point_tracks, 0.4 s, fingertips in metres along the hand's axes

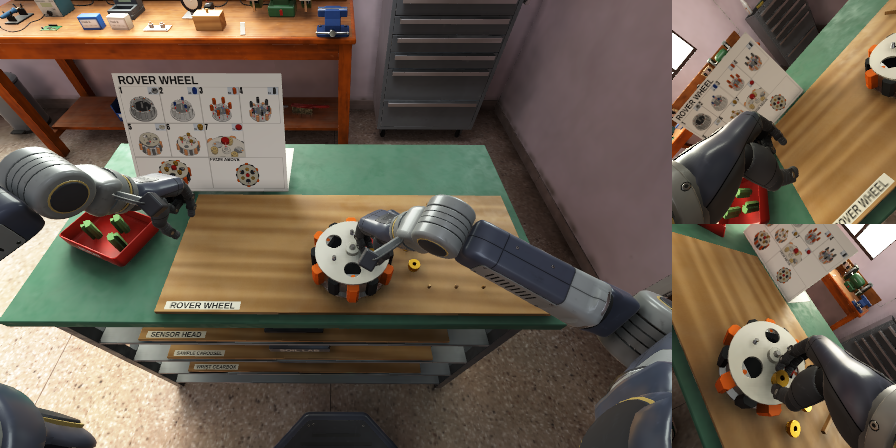R 74 61 637, 0 62 79, -52 -67 53, 18, tips 17 30 124, 24 63 125, 6 62 124, -9 40 61, -20 39 55. L -294 -4 591, 0 61 79, -27 76 -59, 23, tips 15 -20 125, 15 -73 126, 7 -44 74, -10 -40 66, -21 -39 60. Base. Head 0 52. Camera 638, 0 -61 -79
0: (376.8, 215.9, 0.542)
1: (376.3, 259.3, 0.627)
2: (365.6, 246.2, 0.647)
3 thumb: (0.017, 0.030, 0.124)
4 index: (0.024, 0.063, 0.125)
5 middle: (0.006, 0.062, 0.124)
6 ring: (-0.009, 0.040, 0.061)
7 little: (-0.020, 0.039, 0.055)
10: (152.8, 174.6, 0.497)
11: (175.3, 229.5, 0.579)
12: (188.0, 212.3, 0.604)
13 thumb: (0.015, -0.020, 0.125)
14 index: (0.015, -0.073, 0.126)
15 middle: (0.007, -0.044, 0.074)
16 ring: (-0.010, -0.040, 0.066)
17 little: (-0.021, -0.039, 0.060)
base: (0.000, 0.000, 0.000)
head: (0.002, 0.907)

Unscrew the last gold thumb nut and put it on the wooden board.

0: (377.3, 215.4, 0.542)
1: (376.4, 253.5, 0.635)
2: (365.5, 250.9, 0.639)
3 thumb: (0.016, 0.051, 0.117)
4 index: (0.023, 0.053, 0.122)
5 middle: (0.006, 0.053, 0.120)
6 ring: (-0.010, 0.040, 0.057)
7 little: (-0.020, 0.039, 0.053)
10: (152.7, 174.7, 0.496)
11: (175.3, 229.5, 0.578)
12: (187.9, 212.4, 0.604)
14 index: (0.014, -0.073, 0.126)
15 middle: (0.006, -0.043, 0.074)
base: (0.000, 0.000, -0.001)
head: (0.003, 0.907)
